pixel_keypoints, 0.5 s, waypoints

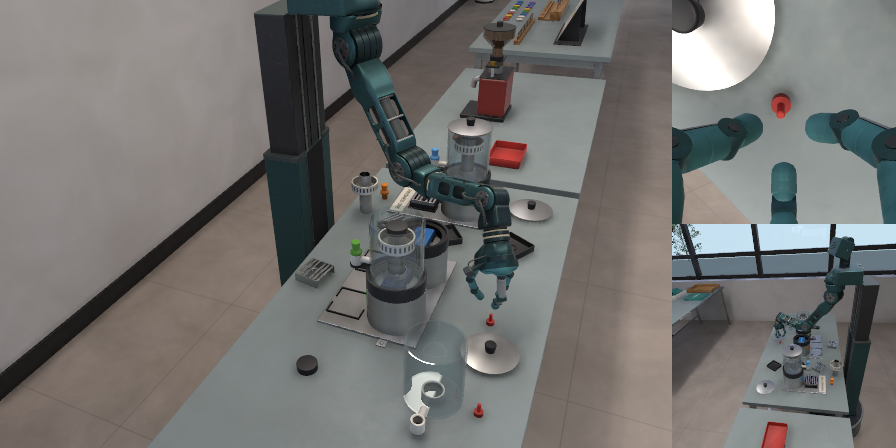R 376 176 1407, 5 84 54, -10 -53 84, 34, tips 0 -25 152, 22 13 152, -22 13 153. Base. Camera 1008, -5 -84 -54

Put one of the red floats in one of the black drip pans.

R658558508657626510651607505t500500499i500500500m500500500 B500500500
